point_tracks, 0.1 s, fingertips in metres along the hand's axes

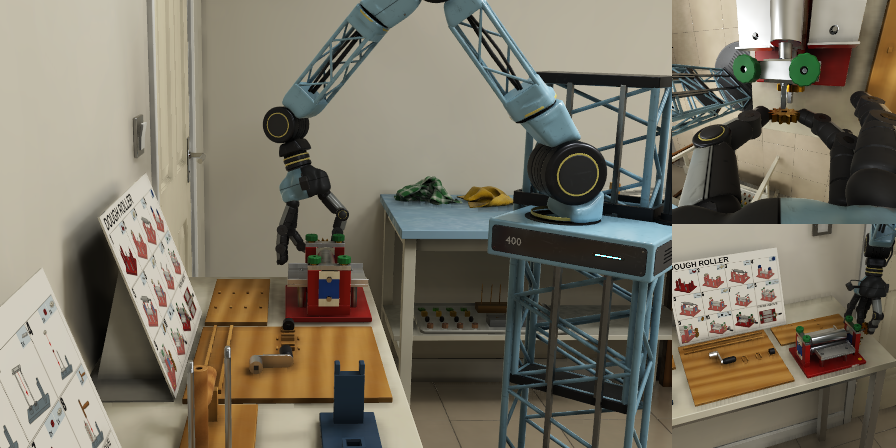R -31 44 1905, 29 96 2, -96 29 2, 35, tips 0 -30 175, 30 95 176, 0 27 178, -30 95 176. Base. Camera 1404, 2 -98 -21
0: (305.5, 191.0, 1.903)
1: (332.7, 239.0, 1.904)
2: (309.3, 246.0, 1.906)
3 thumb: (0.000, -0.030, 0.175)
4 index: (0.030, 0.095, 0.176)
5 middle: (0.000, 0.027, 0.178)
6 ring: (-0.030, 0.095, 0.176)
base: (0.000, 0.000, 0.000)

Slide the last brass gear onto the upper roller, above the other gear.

0: (305.9, 191.3, 1.900)
1: (329.8, 240.3, 1.902)
2: (312.8, 245.4, 1.902)
3 thumb: (0.000, -0.014, 0.170)
5 middle: (0.000, 0.002, 0.169)
